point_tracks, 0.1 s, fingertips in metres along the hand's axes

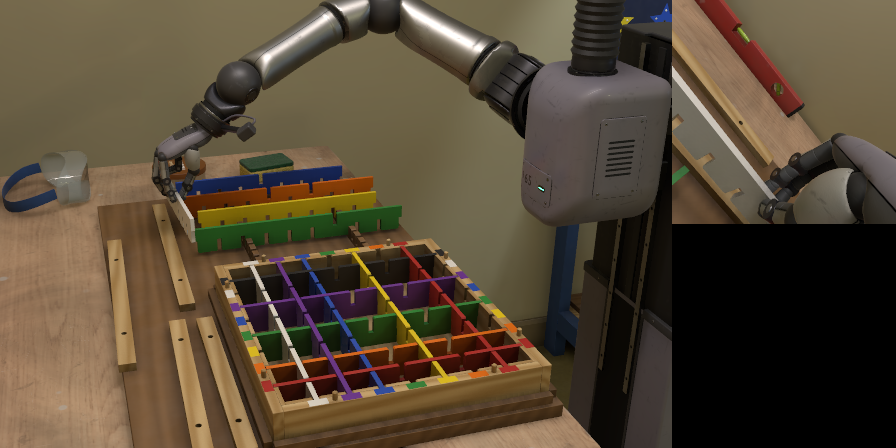R -254 -48 1443, -7 92 38, -95 5 -30, 2, tips 12 31 104, 20 45 106, 5 46 105, -8 35 48. Base. Camera 636, 0 -92 -40
0: (176.3, 120.2, 1.398)
1: (182.5, 192.6, 1.447)
2: (168.9, 193.1, 1.440)
3 thumb: (0.012, 0.031, 0.104)
4 index: (0.020, 0.045, 0.106)
5 middle: (0.005, 0.046, 0.105)
6 ring: (-0.008, 0.035, 0.048)
base: (0.000, 0.000, 0.000)

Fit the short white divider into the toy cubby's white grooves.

0: (175.7, 113.3, 1.395)
1: (181.4, 186.2, 1.443)
2: (168.8, 186.6, 1.437)
3 thumb: (0.014, 0.041, 0.100)
4 index: (0.019, 0.039, 0.103)
5 middle: (0.004, 0.041, 0.102)
6 ring: (-0.008, 0.036, 0.047)
